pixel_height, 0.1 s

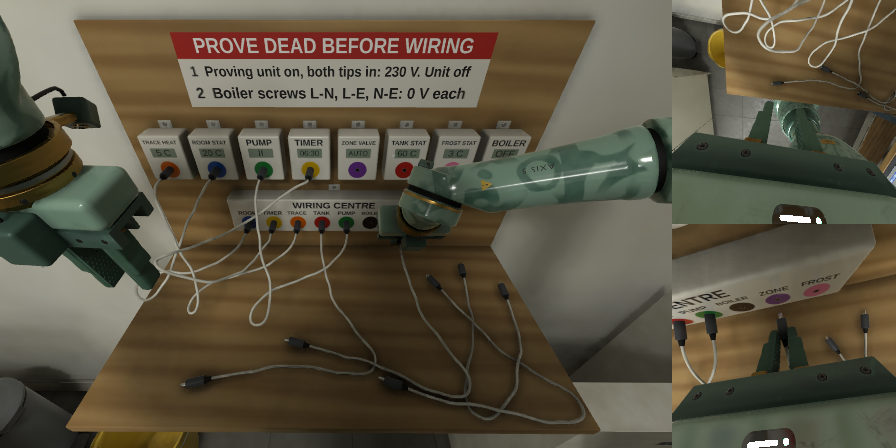R 126 379 424, -1 84 55, 100 0 1, 12. L -214 225 196, 3 99 13, 100 -2 -9, 30. Base. Head 0 39. Camera 592, 0 63 78, 100 0 0

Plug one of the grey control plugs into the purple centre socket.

R398235214500500500488 L127273367 B500500500 E501500
